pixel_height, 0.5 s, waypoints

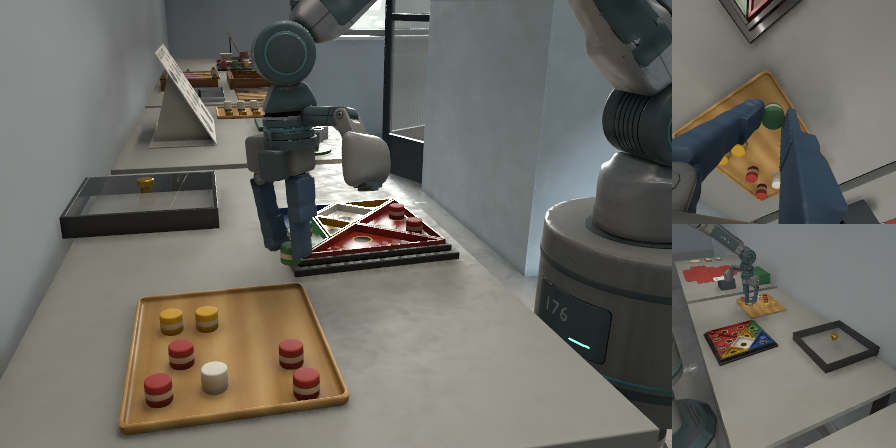R -50 305 774, 6 100 -6, 81 -9 -58, 26. Base. Camera 394, 0 33 94, 100 0 0

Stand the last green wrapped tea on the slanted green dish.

R314211088502484499494 B500500500
